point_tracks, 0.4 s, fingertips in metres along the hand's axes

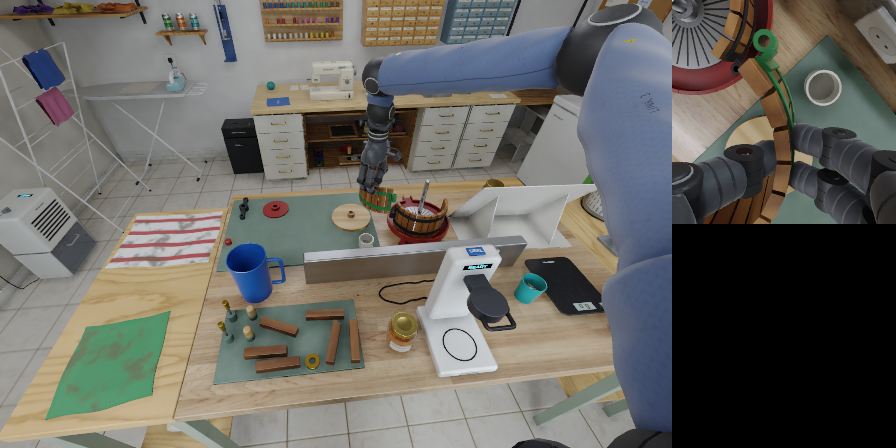R 127 -128 974, 1 72 69, -66 53 -54, 2, tips 0 -12 175, 15 12 177, -15 12 177. Base. Head -9 43. Camera 814, 0 -73 -69
0: (375.1, 154.5, 0.891)
1: (373.9, 184.2, 0.980)
2: (370.2, 187.1, 0.968)
3 thumb: (0.000, -0.012, 0.175)
4 index: (0.015, 0.012, 0.177)
5 middle: (-0.015, 0.012, 0.177)
base: (0.000, 0.000, 0.000)
head: (-0.151, 0.752)

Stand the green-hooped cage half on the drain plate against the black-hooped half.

0: (390.6, 138.0, 0.894)
1: (388.9, 169.8, 0.980)
2: (383.4, 170.6, 0.976)
3 thumb: (0.000, 0.020, 0.156)
4 index: (0.015, -0.014, 0.164)
5 middle: (-0.015, -0.013, 0.164)
